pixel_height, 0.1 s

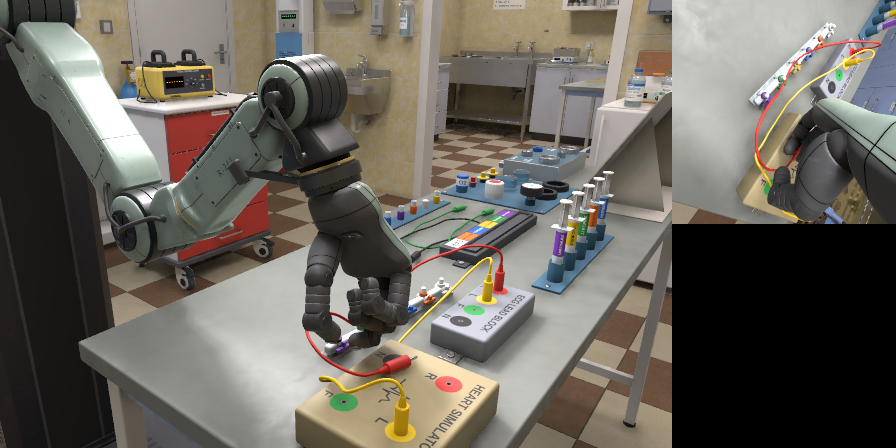R 12 306 488, -11 78 -62, 68 51 53, 10, tips 22 36 129, 23 77 131, 8 53 89, -13 48 80. Base. Camera 375, 0 33 94, 100 -1 0

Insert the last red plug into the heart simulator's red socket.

R351347072506513500498t500502500i500499500m500500500r500500500 B500500500
